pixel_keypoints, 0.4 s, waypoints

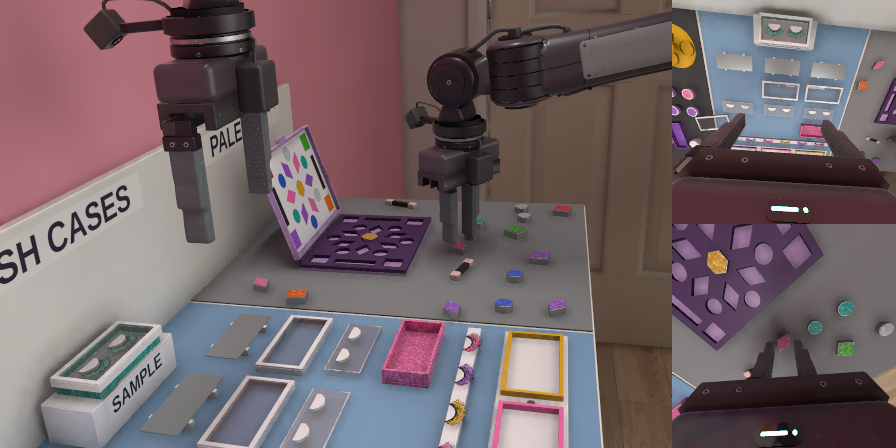R 170 8 981, 7 93 35, 78 -27 57, 28. L -87 -19 597, 7 93 35, 29 -35 89, 110. Base. Camera 391, -7 -94 -35

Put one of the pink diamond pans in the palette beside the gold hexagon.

R621395504611528504633513504 L377247500 B500500500
